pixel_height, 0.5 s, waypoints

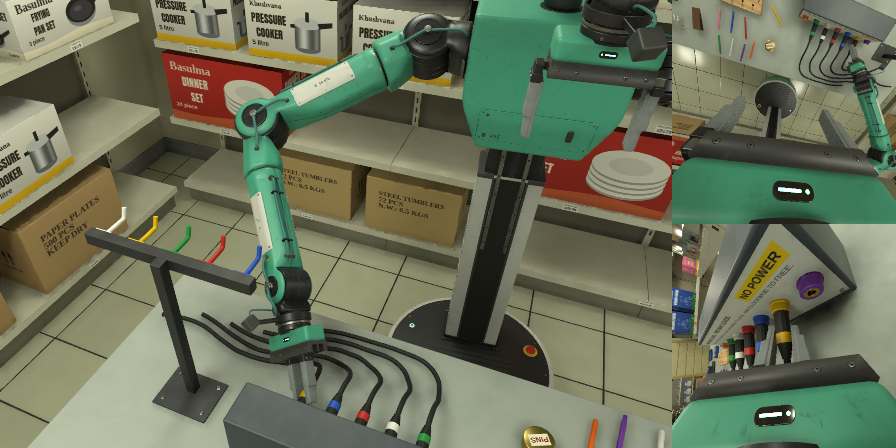R -52 845 548, 18 53 -83, -69 67 28, 21. L 301 318 578, 0 100 0, -96 0 27, 110. Camera 921, 0 63 78, 100 -1 0

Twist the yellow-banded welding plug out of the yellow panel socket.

R304397076505500513479 L577131603
